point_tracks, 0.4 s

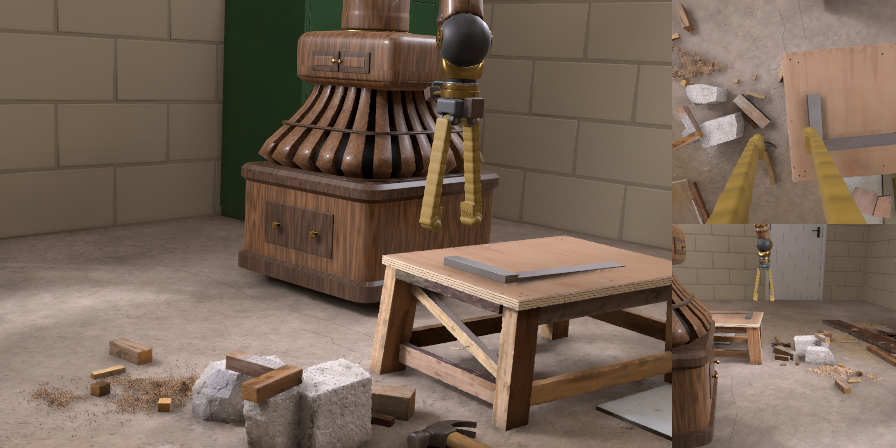R 212 -12 1647, -5 98 18, 79 -8 61, 80. Camera 638, 5 -98 -18
0: (454.9, 151.4, 1.624)
1: (430.4, 218.4, 1.616)
2: (469.4, 214.5, 1.677)

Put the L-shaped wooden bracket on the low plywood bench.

0: (411.6, 153.8, 1.575)
1: (387.5, 223.3, 1.564)
2: (426.0, 218.3, 1.631)
